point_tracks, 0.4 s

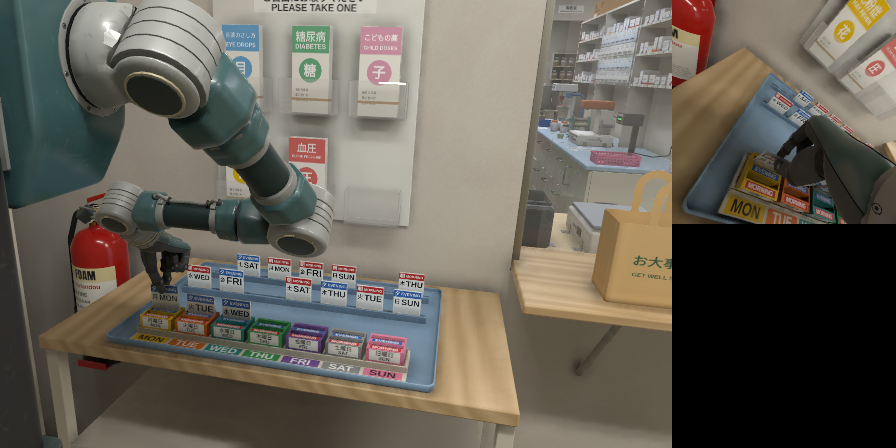R -348 124 1052, 0 95 32, 32 -31 90, 0, tips 15 38 124, 17 53 125, 6 45 63, -10 42 56, -22 42 51. Base. Camera 527, 3 -96 -28
0: (156.9, 228.1, 1.013)
1: (160.4, 286.0, 1.043)
2: (166.5, 282.0, 1.061)
3: (0.015, 0.038, 0.124)
4: (0.017, 0.053, 0.125)
5: (0.006, 0.045, 0.063)
6: (-0.010, 0.042, 0.056)
7: (-0.022, 0.042, 0.051)
base: (0.000, 0.000, 0.000)

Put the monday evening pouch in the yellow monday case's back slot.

0: (160.6, 233.8, 1.016)
1: (162.2, 291.2, 1.047)
2: (168.2, 287.1, 1.065)
3: (0.016, 0.050, 0.120)
4: (0.019, 0.042, 0.121)
6: (-0.010, 0.042, 0.057)
7: (-0.022, 0.042, 0.050)
